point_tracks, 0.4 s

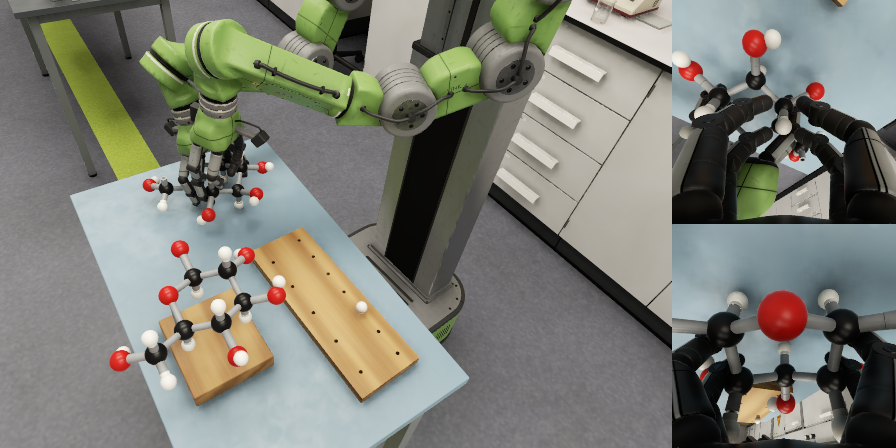R -237 -81 973, 21 78 59, 51 -61 61, 92, tips 16 -58 146, 18 50 145, -18 51 145, -18 -51 145. L -220 -95 878, -20 62 76, -38 66 -65, 21, tips 18 19 147, 18 -19 147, -18 -19 147, -18 19 146. Base. Camera 716, 8 -68 -73
0: (197.2, 131.5, 0.902)
1: (201.1, 199.4, 0.939)
2: (236.9, 169.0, 1.008)
3: (0.016, -0.058, 0.146)
4: (0.018, 0.050, 0.145)
5: (-0.018, 0.051, 0.145)
6: (-0.018, -0.051, 0.145)
10: (217.0, 120.8, 0.787)
11: (210.1, 178.5, 0.864)
12: (222.1, 165.2, 0.891)
13: (0.018, 0.019, 0.147)
14: (0.018, -0.019, 0.147)
15: (-0.018, -0.019, 0.147)
16: (-0.018, 0.019, 0.146)
base: (0.000, 0.000, 0.000)

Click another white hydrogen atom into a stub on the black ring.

0: (197.2, 131.7, 0.903)
1: (203.6, 197.4, 0.944)
2: (234.7, 171.1, 1.004)
3: (0.018, -0.023, 0.145)
4: (0.019, 0.002, 0.137)
5: (-0.019, 0.003, 0.137)
6: (-0.017, -0.003, 0.138)
10: (216.3, 117.5, 0.782)
11: (209.7, 175.4, 0.861)
12: (221.3, 162.6, 0.886)
13: (0.018, 0.016, 0.147)
14: (0.018, -0.017, 0.147)
15: (-0.018, -0.016, 0.147)
16: (-0.018, 0.017, 0.146)
